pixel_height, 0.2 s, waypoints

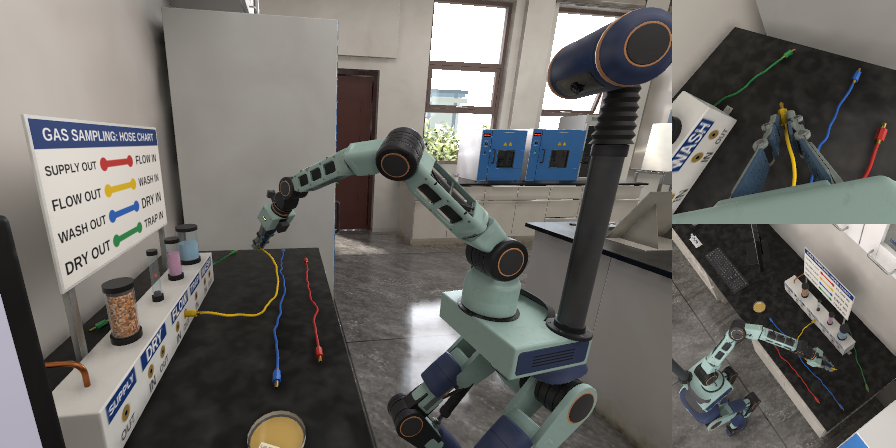R -259 345 1037, -49 76 42, 64 0 77, 14. Base. Camera 456, 0 25 97, 100 -2 0

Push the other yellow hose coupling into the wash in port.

R253245115500482500487 B500500500
